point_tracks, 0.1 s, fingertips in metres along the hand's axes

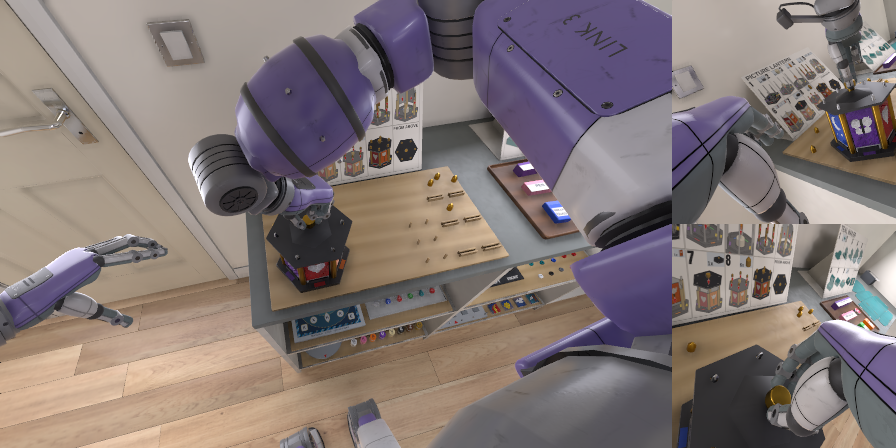R -52 -9 506, 0 57 82, 76 -54 37, 15, tips 15 32 124, 25 62 125, 6 62 125, -10 43 56. L -311 97 429, 38 29 88, -34 93 -16, 96, tips 15 12 123, 21 -106 124, 4 -106 125, -13 -107 122. Base. Head -21 55. Camera 1400, 0 -58 -82
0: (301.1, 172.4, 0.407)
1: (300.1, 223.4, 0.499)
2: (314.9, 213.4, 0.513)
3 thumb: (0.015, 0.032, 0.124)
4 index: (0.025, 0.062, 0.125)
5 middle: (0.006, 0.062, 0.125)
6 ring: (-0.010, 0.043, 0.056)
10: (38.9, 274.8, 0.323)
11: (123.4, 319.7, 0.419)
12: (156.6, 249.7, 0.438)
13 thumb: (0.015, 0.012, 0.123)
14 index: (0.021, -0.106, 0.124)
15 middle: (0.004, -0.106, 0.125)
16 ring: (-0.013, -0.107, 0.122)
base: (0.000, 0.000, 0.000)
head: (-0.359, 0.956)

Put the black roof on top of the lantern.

0: (301.1, 172.5, 0.407)
1: (300.0, 223.5, 0.499)
2: (315.0, 213.4, 0.513)
3 thumb: (0.015, 0.030, 0.124)
4 index: (0.025, 0.063, 0.125)
5 middle: (0.006, 0.063, 0.125)
